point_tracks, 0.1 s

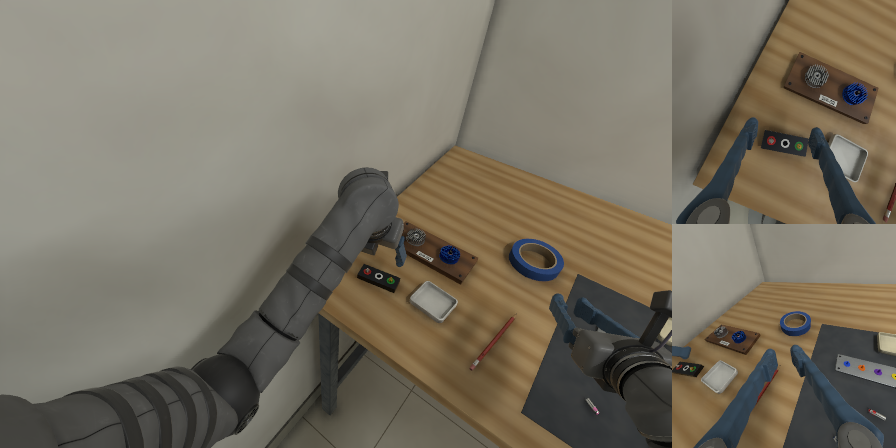R 389 138 587, 16 -25 96, 98 14 -13, 22. L 94 59 764, 19 38 91, 91 28 -31, 80. Camera 639, 1 -73 -68
0: (612.2, 348.9, 0.472)
1: (556.2, 304.3, 0.589)
2: (583.1, 308.6, 0.584)
10: (373.6, 230.0, 0.655)
11: (401.0, 257.4, 0.749)
12: (357.0, 243.2, 0.779)

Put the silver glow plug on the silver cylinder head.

0: (612.1, 348.9, 0.472)
1: (556.2, 304.3, 0.589)
2: (583.2, 308.7, 0.584)
10: (363.0, 244.4, 0.643)
11: (392.4, 272.6, 0.733)
12: (349.3, 255.0, 0.768)
